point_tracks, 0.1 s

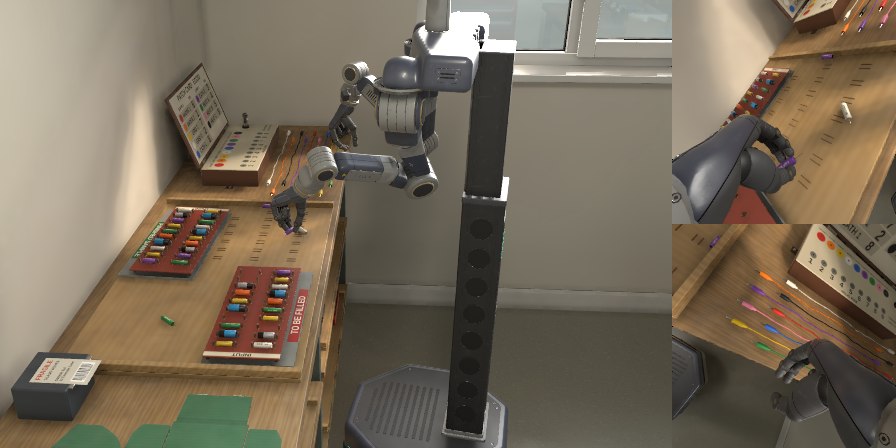R 45 -259 2387, 42 85 30, -87 29 39, 20, tips 15 30 124, 24 64 125, 6 64 125, -10 40 66, -21 39 59. L -117 7 1931, 1 89 45, 82 25 -51, 9, tips 15 -35 124, 23 -59 126, 7 -58 125, -10 -41 59, -21 -40 54. Base. Camera 965, -1 -90 -44
0: (333.2, 110.6, 2.351)
1: (354.1, 141.7, 2.380)
2: (343.3, 145.7, 2.395)
3: (0.015, 0.030, 0.124)
4: (0.024, 0.064, 0.125)
5: (0.006, 0.064, 0.125)
6: (-0.010, 0.040, 0.066)
7: (-0.021, 0.039, 0.059)
10: (289.1, 183.9, 1.877)
11: (295.0, 227.0, 1.923)
12: (286.2, 224.2, 1.938)
13: (0.015, -0.035, 0.124)
14: (0.023, -0.059, 0.126)
15: (0.007, -0.058, 0.125)
16: (-0.010, -0.041, 0.059)
17: (-0.021, -0.040, 0.054)
base: (0.000, 0.000, 0.000)

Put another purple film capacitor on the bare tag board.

0: (333.2, 110.6, 2.351)
1: (354.0, 141.7, 2.380)
2: (343.3, 145.7, 2.395)
3: (0.015, 0.029, 0.124)
4: (0.024, 0.065, 0.125)
5: (0.006, 0.065, 0.126)
10: (282.8, 187.7, 1.854)
11: (287.0, 230.9, 1.902)
12: (281.8, 228.5, 1.914)
13: (0.016, -0.039, 0.123)
14: (0.023, -0.057, 0.125)
15: (0.007, -0.056, 0.124)
16: (-0.010, -0.040, 0.060)
